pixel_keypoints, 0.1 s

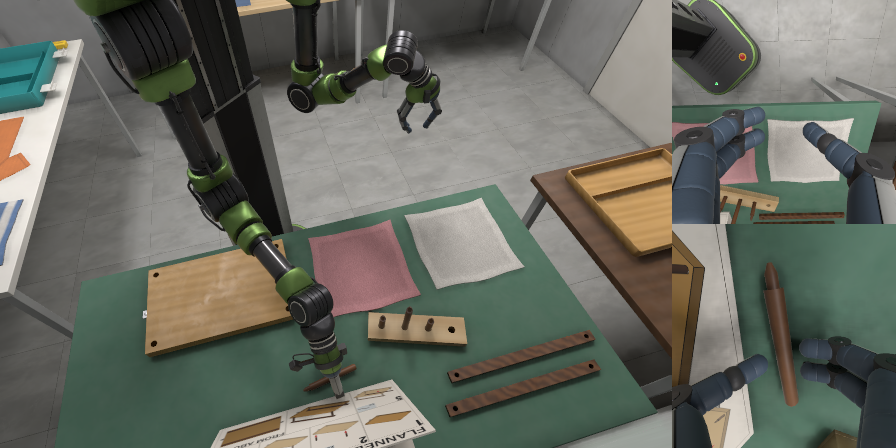R -10 374 919, 9 69 72, -35 -66 67, 27, tips 0 -22 129, 12 21 131, -12 21 131. L 234 -286 1079, 4 59 80, 99 -14 5, 36, tips 0 27 145, 12 -26 147, -12 -26 146. Base. Camera 1773, -4 -60 -80

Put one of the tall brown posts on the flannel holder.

R490696509498739512493716506t500500500i500500500m500500500 L585296500590349500568353500t500500500i500500499m500500500 B500500500
